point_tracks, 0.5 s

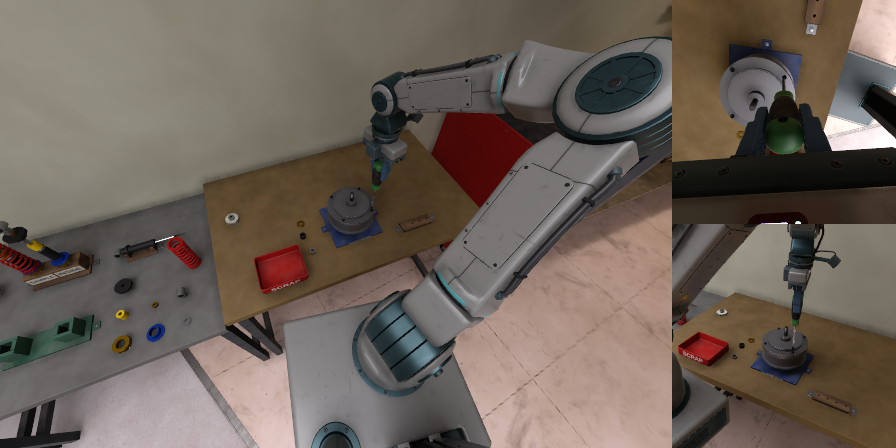R 121 -145 727, 2 54 84, 58 68 -46, 31. Base. Head -12 55. Camera 797, 0 -57 -82
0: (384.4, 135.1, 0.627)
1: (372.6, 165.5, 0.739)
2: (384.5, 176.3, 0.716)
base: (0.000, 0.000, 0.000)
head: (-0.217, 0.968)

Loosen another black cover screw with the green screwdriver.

0: (383.8, 133.5, 0.630)
1: (381.4, 166.4, 0.737)
2: (374.7, 175.3, 0.717)
head: (-0.216, 0.968)
